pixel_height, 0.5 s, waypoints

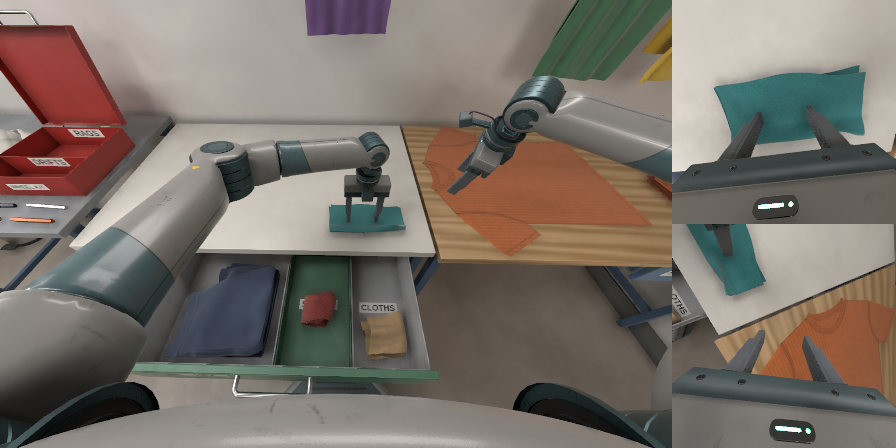R 347 432 504, 0 94 34, 50 -30 81, 71. L 87 592 494, 0 100 0, 100 0 0, 80. Base. Head 0 51. Camera 794, 0 78 62, 100 0 0

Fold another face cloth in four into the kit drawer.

R458178362 L361218197500500500490 B500500500
